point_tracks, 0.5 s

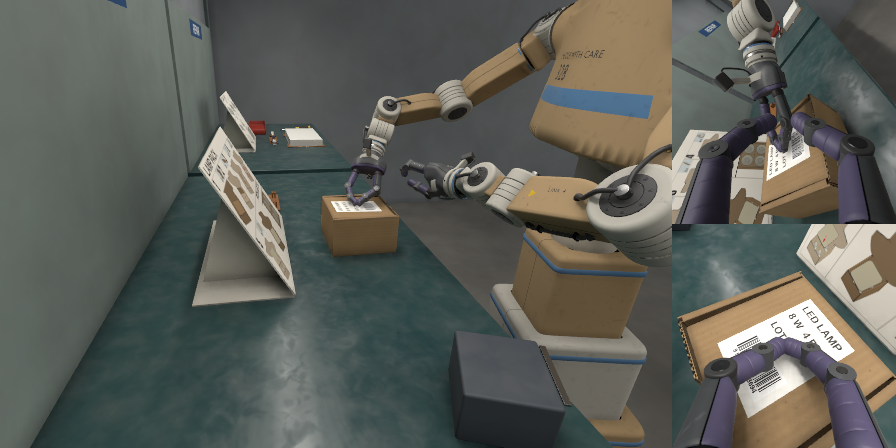R 54 -58 957, -29 84 -47, -94 -15 31, 0, tips 0 -5 145, 0 4 146. L 171 -107 891, -43 -17 89, 60 68 42, 12, tips 0 15 146, 0 -14 146. Base. Camera 422, 2 -92 -39
0: (368.6, 163.3, 1.013)
1: (360.5, 200.3, 0.954)
2: (352.8, 199.2, 0.960)
3: (0.000, -0.005, 0.145)
4: (0.000, 0.004, 0.146)
10: (443.3, 180.9, 0.784)
11: (411.8, 182.3, 0.898)
12: (404.6, 172.2, 0.884)
13: (0.000, 0.015, 0.146)
14: (0.000, -0.014, 0.146)
base: (0.000, 0.000, 0.000)

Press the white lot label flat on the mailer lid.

0: (377.7, 159.3, 1.013)
1: (370.1, 196.2, 0.955)
2: (362.4, 195.2, 0.961)
3: (0.000, 0.024, 0.126)
4: (0.000, -0.038, 0.113)
10: (443.2, 180.9, 0.784)
11: (411.7, 182.4, 0.898)
12: (404.5, 172.1, 0.884)
14: (0.000, -0.013, 0.146)
